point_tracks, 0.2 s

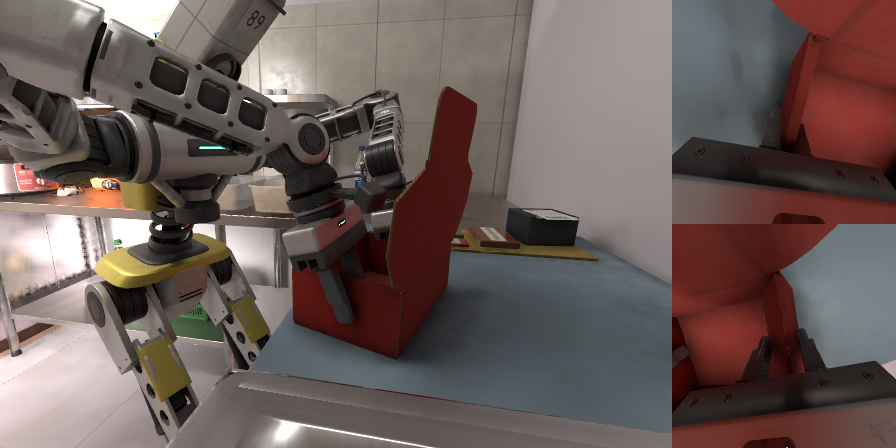R 21 102 425, 32 93 19, -48 33 -81, 36. L 135 85 613, 23 97 9, -53 20 -83, 9. Base. Camera 249, 1 -97 -24
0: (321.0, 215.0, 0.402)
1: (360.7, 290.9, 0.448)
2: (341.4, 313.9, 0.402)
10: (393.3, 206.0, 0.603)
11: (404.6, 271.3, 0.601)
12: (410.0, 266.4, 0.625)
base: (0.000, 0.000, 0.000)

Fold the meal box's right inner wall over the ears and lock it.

0: (324.6, 224.5, 0.418)
1: (356.4, 306.7, 0.445)
2: (340.4, 320.9, 0.410)
10: (392.4, 206.4, 0.602)
11: (405.2, 271.4, 0.601)
12: (410.1, 266.9, 0.622)
